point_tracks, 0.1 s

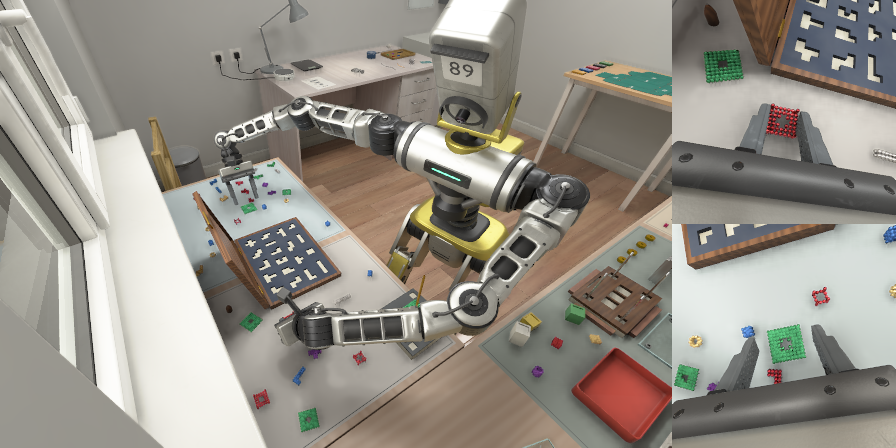R -318 -90 1182, 27 94 22, -86 34 -38, 63. L -114 239 847, -39 15 91, 83 -37 42, 32. Base. Camera 759, 0 -75 -66
0: (233.5, 164.2, 1.156)
1: (256.1, 193.8, 1.198)
2: (233.5, 201.1, 1.166)
10: (304.5, 323.5, 0.738)
11: (298.9, 312.4, 0.858)
12: (280.5, 322.6, 0.836)
base: (0.000, 0.000, 0.000)

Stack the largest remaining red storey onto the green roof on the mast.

0: (233.5, 164.2, 1.156)
1: (256.2, 193.8, 1.198)
2: (233.5, 201.1, 1.166)
10: (305.9, 314.5, 0.715)
11: (298.6, 305.2, 0.833)
12: (282.5, 313.9, 0.815)
